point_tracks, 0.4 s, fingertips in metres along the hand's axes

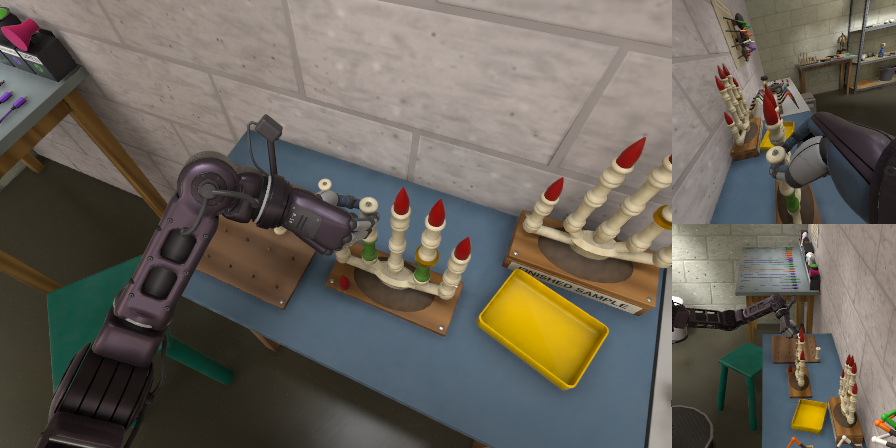R 40 -17 538, 65 -13 75, 63 64 -43, 5, tips 12 26 104, 13 50 105, 6 37 59, -8 34 53, -17 33 48. Base. Camera 672, -8 -51 -86
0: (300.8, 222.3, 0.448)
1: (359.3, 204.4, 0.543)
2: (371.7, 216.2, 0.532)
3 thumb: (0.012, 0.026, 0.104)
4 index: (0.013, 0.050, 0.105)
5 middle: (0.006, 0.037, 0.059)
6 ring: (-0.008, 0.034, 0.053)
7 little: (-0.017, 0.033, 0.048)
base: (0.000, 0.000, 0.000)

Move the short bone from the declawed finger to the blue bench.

0: (294.2, 200.7, 0.410)
1: (359.5, 186.7, 0.505)
2: (370.4, 196.6, 0.496)
3 thumb: (0.013, 0.031, 0.103)
4 index: (0.014, 0.045, 0.103)
5 middle: (0.006, 0.037, 0.056)
6 ring: (-0.008, 0.034, 0.050)
7 little: (-0.017, 0.033, 0.046)
